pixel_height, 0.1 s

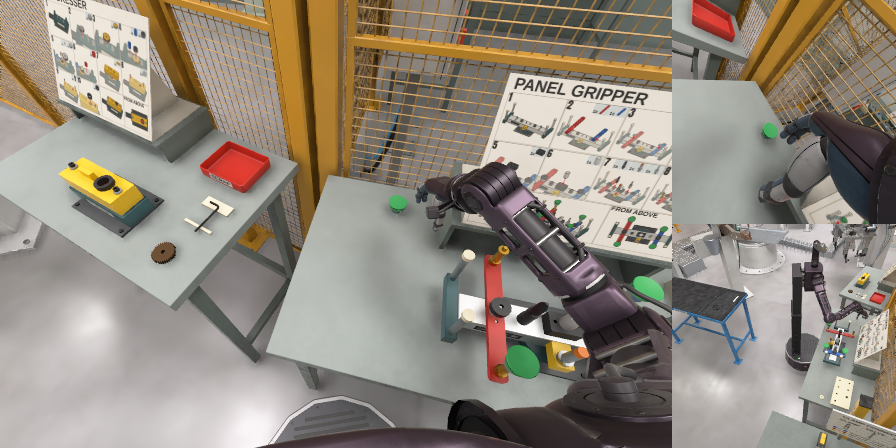R 196 527 400, 0 100 -1, -21 1 98, 64, tips 13 1 104, 20 78 105, 6 78 106, -8 33 56, -18 33 50. Base. Head -8 55. Camera 689, 0 82 57, 100 0 0

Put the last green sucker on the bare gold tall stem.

R412205130501508500501t500500500i500500500m500500500r500500500l500500500 B500500500 E501500
